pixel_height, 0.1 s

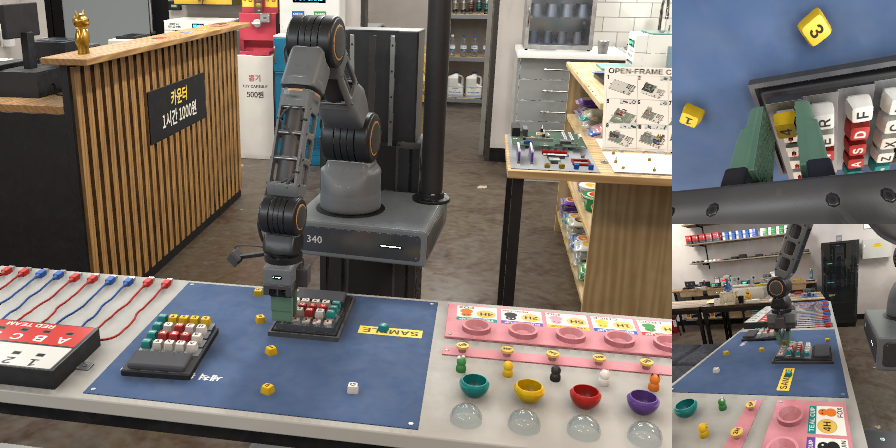R -93 609 1322, 0 100 0, 19 0 98, 20. Base. Camera 651, 0 31 95, 100 0 0

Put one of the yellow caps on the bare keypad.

R284306050500500500501 B500500500
